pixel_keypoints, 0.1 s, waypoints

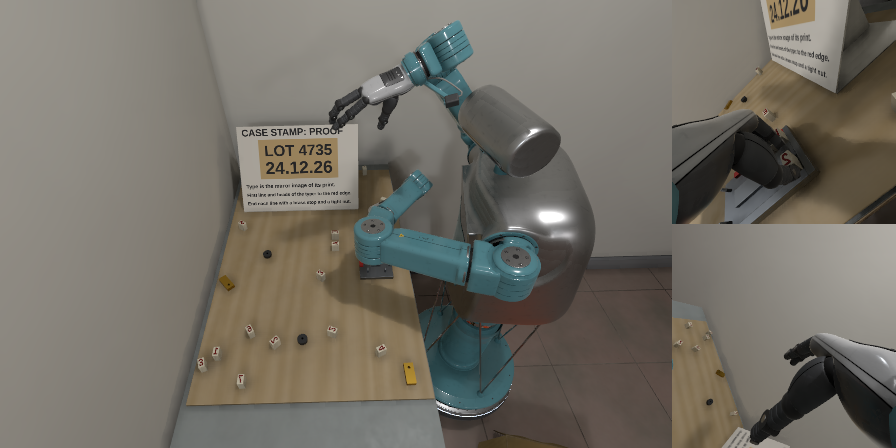R 50 -213 764, -39 48 78, -86 10 -50, 96, tips 15 -12 123, 21 106 124, 4 106 125. L 146 13 1202, 7 68 73, 100 -5 -5, 10, tips 15 -29 125, 16 -64 125, 7 -44 66. Base. Camera 925, -1 -70 -72

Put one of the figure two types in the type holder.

R550283501543351501498348501 L545465502546505502540505501t501493499i500504499m500501500 B500500500
